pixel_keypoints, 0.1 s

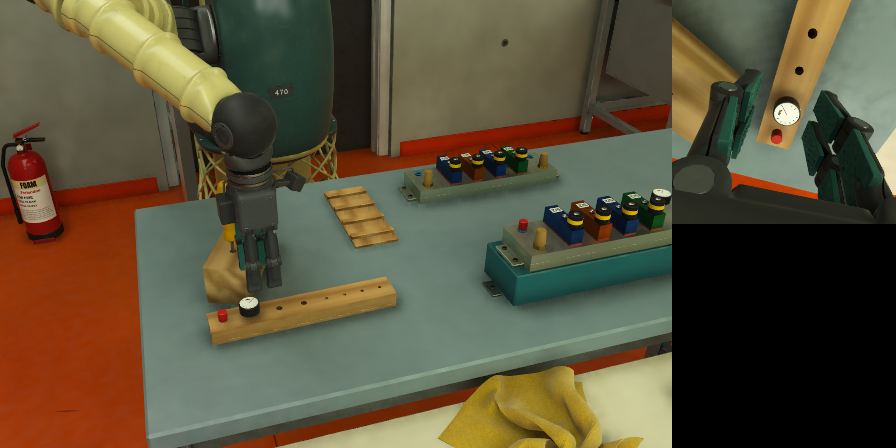R -115 65 1001, 3 85 53, 32 50 -81, 48. Base. Camera 677, -2 -85 -52

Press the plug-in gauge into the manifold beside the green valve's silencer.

R405473492407559492416596490 B500500500
